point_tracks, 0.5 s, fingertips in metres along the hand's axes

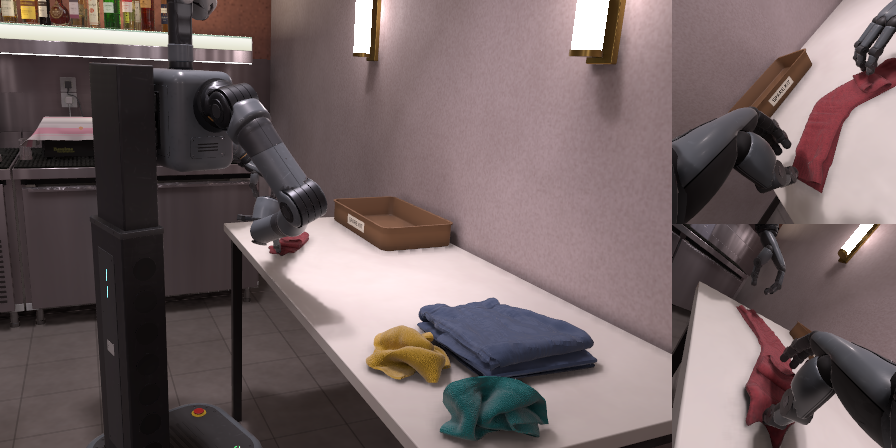R -167 50 1904, 8 79 61, 27 -60 75, 72, tips 17 2 124, 28 91 125, 6 91 125, -17 91 121. L -254 -95 2157, 4 97 25, -100 3 5, 28, tips 17 -25 124, 26 -69 125, 6 -69 124, -15 -69 121. Base. Camera 1367, 4 -97 -25
0: (276.7, 208.1, 1.832)
1: (277.0, 248.1, 1.870)
2: (286.9, 229.8, 1.939)
3 thumb: (0.017, 0.002, 0.124)
4 index: (0.028, 0.091, 0.125)
5 middle: (0.006, 0.091, 0.125)
6 ring: (-0.017, 0.091, 0.121)
10: (261.3, 163.0, 2.127)
11: (257.2, 196.6, 2.158)
12: (270.4, 196.1, 2.155)
13 thumb: (0.017, -0.025, 0.124)
14 index: (0.026, -0.069, 0.125)
15 middle: (0.006, -0.069, 0.124)
16 ring: (-0.015, -0.069, 0.121)
base: (0.000, 0.000, 0.000)

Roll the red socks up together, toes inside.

0: (273.7, 212.2, 1.809)
1: (277.3, 247.5, 1.872)
2: (284.7, 230.0, 1.920)
3 thumb: (0.017, 0.009, 0.124)
4 index: (0.027, 0.084, 0.125)
5 middle: (0.006, 0.086, 0.125)
6 ring: (-0.016, 0.084, 0.121)
10: (261.3, 163.0, 2.127)
11: (257.2, 196.6, 2.158)
12: (270.5, 196.1, 2.156)
14 index: (0.025, -0.069, 0.125)
15 middle: (0.006, -0.069, 0.125)
16 ring: (-0.014, -0.069, 0.121)
